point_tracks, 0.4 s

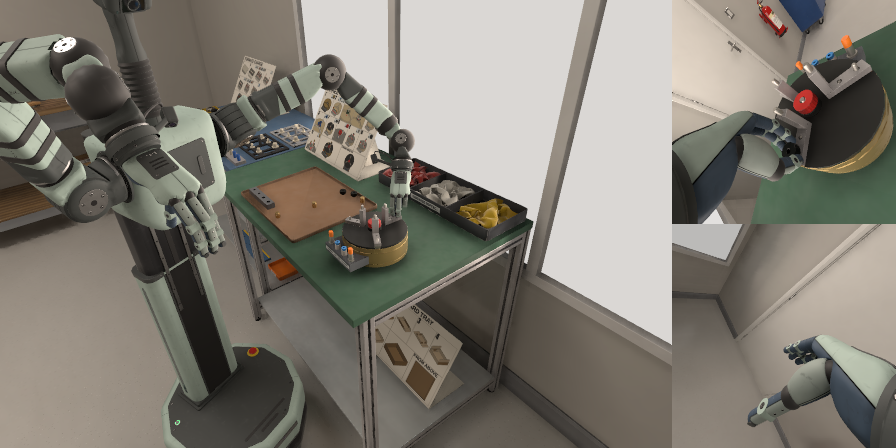R -192 10 572, 7 84 54, 81 27 -53, 81, tips 13 -10 103, 18 89 104, 3 89 105, -11 90 102. L 176 -39 1240, 7 84 54, 16 -54 83, 15, tips 15 -26 104, 21 -52 105, 5 -55 105, -9 -36 47. Base. Camera 762, -7 -84 -54
0: (166.7, 146.9, 0.507)
1: (169.9, 220.1, 0.598)
2: (216.8, 241.1, 0.545)
3: (0.013, -0.010, 0.103)
4: (0.018, 0.089, 0.104)
5: (0.003, 0.089, 0.105)
6: (-0.011, 0.090, 0.102)
10: (395.6, 172.7, 1.175)
11: (395.6, 206.8, 1.254)
12: (395.1, 212.9, 1.226)
13: (0.015, -0.026, 0.104)
14: (0.021, -0.052, 0.105)
15: (0.005, -0.055, 0.105)
16: (-0.009, -0.036, 0.047)
base: (0.000, 0.000, 0.000)

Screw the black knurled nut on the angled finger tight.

0: (167.0, 147.1, 0.507)
1: (170.1, 220.2, 0.598)
2: (217.1, 241.3, 0.545)
10: (396.6, 172.4, 1.176)
11: (396.8, 207.7, 1.249)
12: (395.7, 211.3, 1.233)
13: (0.012, -0.045, 0.096)
14: (0.019, -0.043, 0.102)
15: (0.005, -0.044, 0.101)
base: (0.000, 0.000, -0.001)
